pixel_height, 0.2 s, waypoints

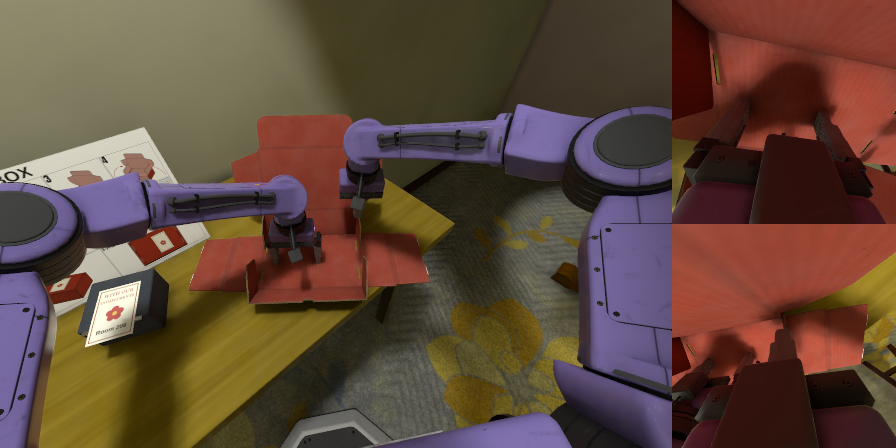R 54 469 464, -1 99 12, 100 0 3, 0. L -98 554 382, 0 100 1, 100 0 3, 94. Base. Camera 569, 0 75 67, 100 0 0

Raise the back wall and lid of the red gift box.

R357221086499500500500 L297259002500500500500 B500500500
